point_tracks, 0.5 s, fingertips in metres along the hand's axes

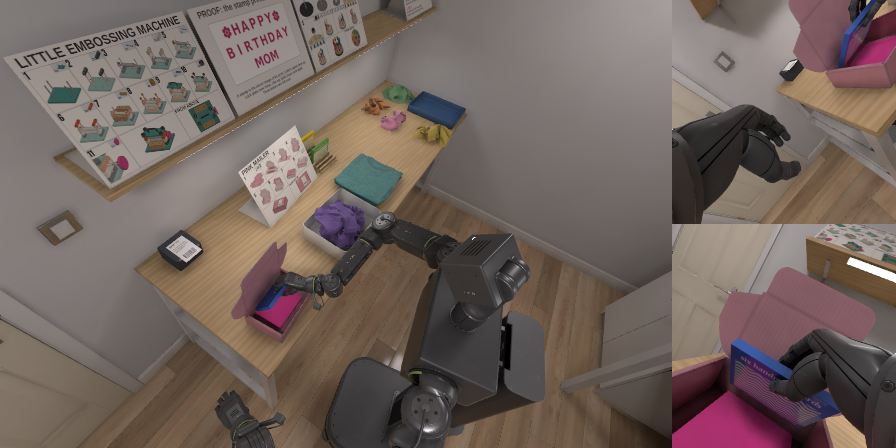R -206 242 1125, -72 49 50, -68 -65 -33, 9, tips 12 25 105, 17 47 105, 4 46 106, -11 45 102, -24 44 92. L -274 504 869, -26 48 84, 63 74 -24, 30, tips 12 -18 104, 18 -61 105, 3 -61 105, -11 -61 102, -23 -63 92. Base. Camera 1169, 12 -63 -77
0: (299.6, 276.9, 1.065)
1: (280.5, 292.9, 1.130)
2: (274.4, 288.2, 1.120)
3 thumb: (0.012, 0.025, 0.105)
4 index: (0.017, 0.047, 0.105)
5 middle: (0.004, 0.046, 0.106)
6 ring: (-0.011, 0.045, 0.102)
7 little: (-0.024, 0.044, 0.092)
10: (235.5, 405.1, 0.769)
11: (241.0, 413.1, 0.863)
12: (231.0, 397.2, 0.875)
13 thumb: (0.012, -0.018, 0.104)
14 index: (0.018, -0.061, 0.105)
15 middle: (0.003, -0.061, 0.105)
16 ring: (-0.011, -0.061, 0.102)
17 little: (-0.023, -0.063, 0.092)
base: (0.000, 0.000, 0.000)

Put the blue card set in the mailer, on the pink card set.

0: (299.2, 280.5, 1.082)
1: (282.0, 296.9, 1.148)
2: (275.4, 291.9, 1.139)
3 thumb: (0.013, 0.023, 0.105)
4 index: (0.017, 0.048, 0.105)
5 middle: (0.004, 0.047, 0.106)
6 ring: (-0.011, 0.046, 0.102)
7 little: (-0.024, 0.045, 0.092)
10: (235.6, 405.0, 0.769)
11: (241.1, 413.0, 0.863)
12: (231.0, 397.0, 0.875)
15 middle: (0.003, -0.060, 0.106)
